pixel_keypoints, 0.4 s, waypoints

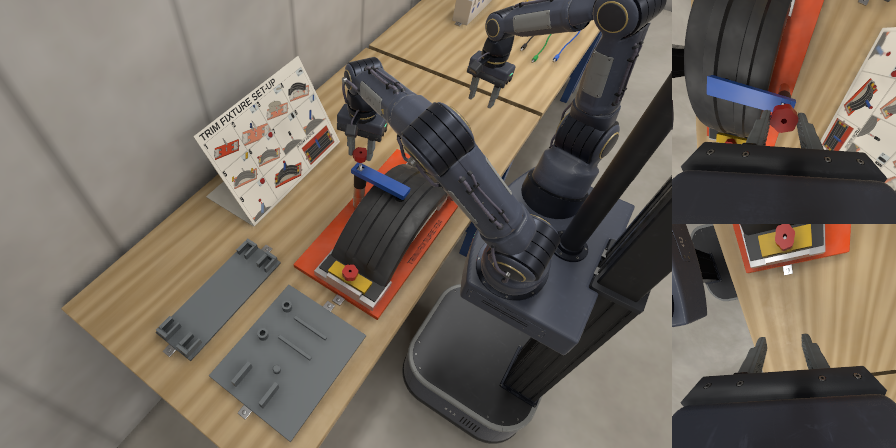R 411 -353 1297, 1 60 80, -76 -52 39, 50. L 62 -179 1152, 1 60 80, -91 -32 25, 38. Base. Camera 1046, -1 -60 -80

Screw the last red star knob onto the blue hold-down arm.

R655256500 L526340513521393508528396516 B500500500
